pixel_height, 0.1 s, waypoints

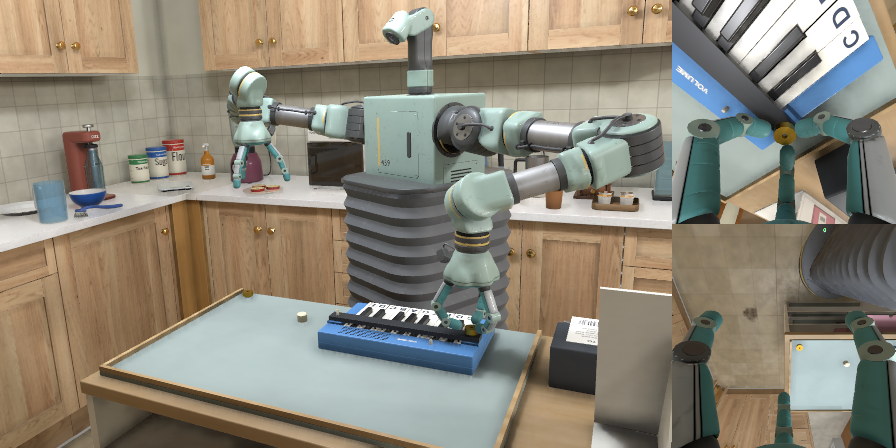R -221 228 1511, 0 100 0, 55 0 -83, 142, tips 0 -82 147, 71 41 147, -71 41 147. L 224 436 972, 0 100 0, 61 0 79, 29, tips 0 22 131, 19 -13 132, -21 -8 131. Base. Camera 505, -1 23 97, 100 4 0

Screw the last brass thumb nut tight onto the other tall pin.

R255177277500500500500 L423297108500465500501t500501502i501501500m501497501 B500500500
